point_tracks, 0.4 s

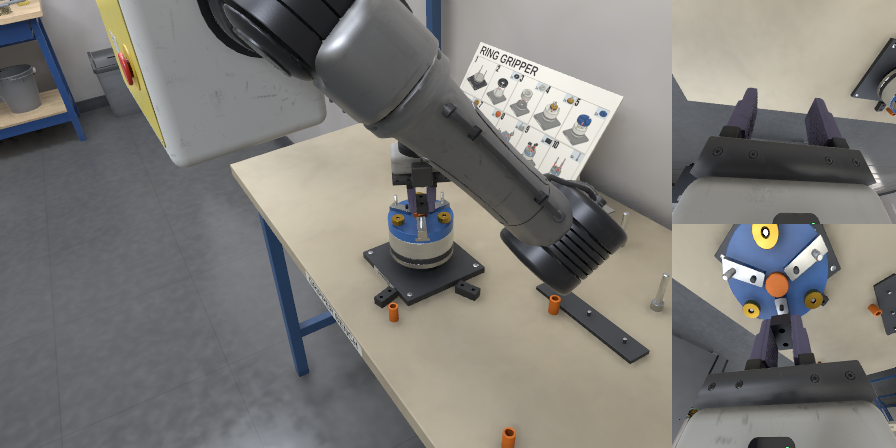R 147 -40 937, 12 81 58, 99 -6 -11, 20. L 17 -272 1195, 12 81 58, 41 49 -77, 60. Base. Camera 698, -11 -81 -58
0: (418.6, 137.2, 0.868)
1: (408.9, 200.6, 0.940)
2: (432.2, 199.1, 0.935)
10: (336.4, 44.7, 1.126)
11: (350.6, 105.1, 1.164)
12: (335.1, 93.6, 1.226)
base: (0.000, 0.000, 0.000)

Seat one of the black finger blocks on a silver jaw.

0: (418.8, 138.9, 0.869)
1: (414.6, 201.7, 0.939)
2: (426.6, 201.0, 0.937)
10: (336.3, 44.8, 1.126)
11: (350.5, 105.2, 1.164)
12: (335.1, 93.7, 1.226)
